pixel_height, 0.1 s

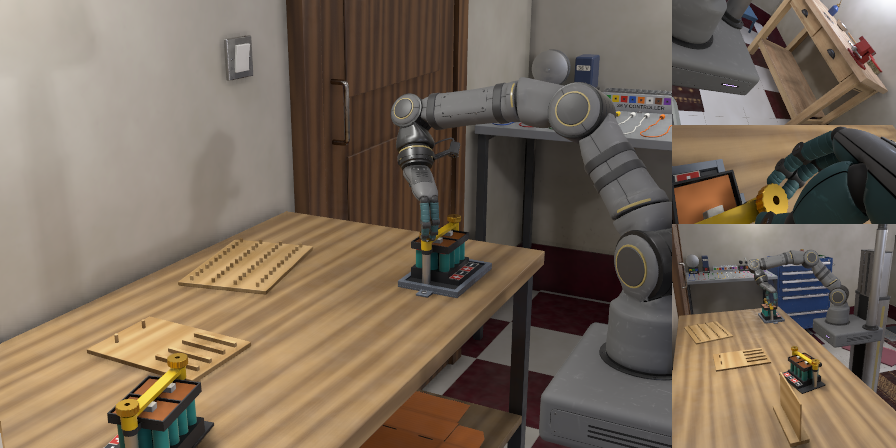R 148 467 1412, 0 100 0, 4 0 -100, 20, tips 12 24 104, 21 56 105, 5 57 104. Base. Camera 573, -1 30 95, 100 3 0

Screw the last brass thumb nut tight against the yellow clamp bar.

R426230106500553500485t501508498i499495499m500496499 B500500500
